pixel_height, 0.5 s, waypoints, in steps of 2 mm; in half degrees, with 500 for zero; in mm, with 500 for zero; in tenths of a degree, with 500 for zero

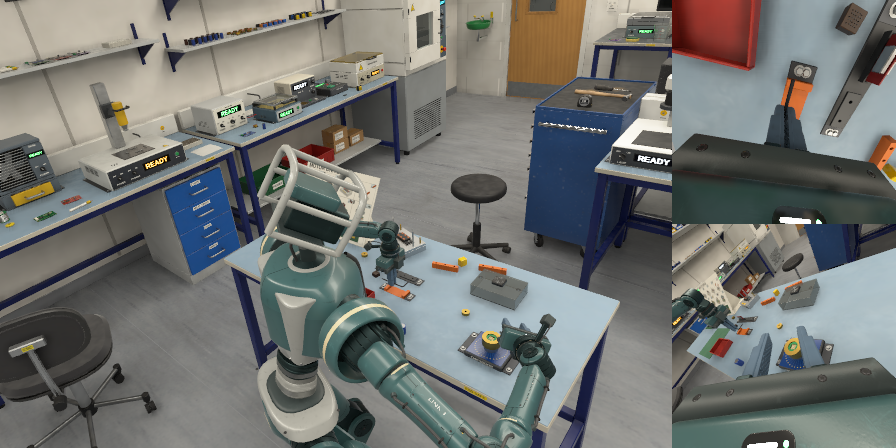R 367 910 955, 8 31 95, 93 32 -18, 36. L 80 1047 1375, 0 100 -1, 67 1 74, 3. Base. Camera 1883, -6 50 87, 99 12 0

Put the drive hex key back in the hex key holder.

R513325487500500500500 L391287403500500500497 B499500499
